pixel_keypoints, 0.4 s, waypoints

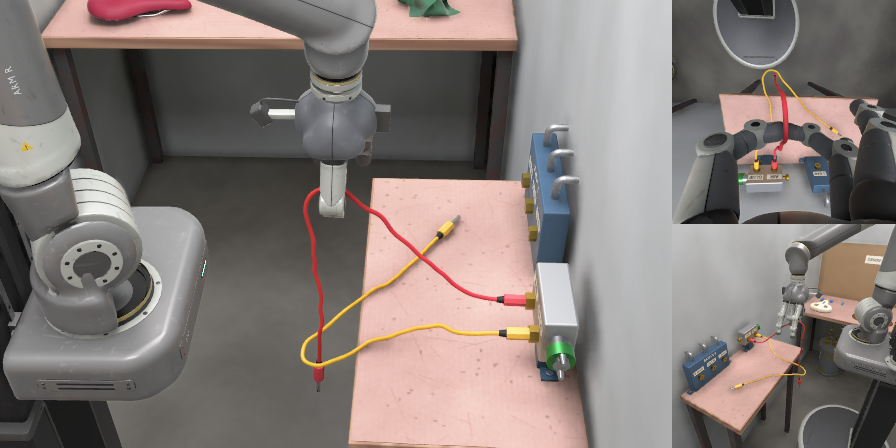R 0 -33 1138, 0 71 70, 8 -70 71, 0, tips 0 -10 158, 30 94 176, 0 6 161, -30 94 176. Camera 969, -4 -76 -65

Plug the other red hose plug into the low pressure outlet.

R499353500t500517487i500500500m500472479r500500500
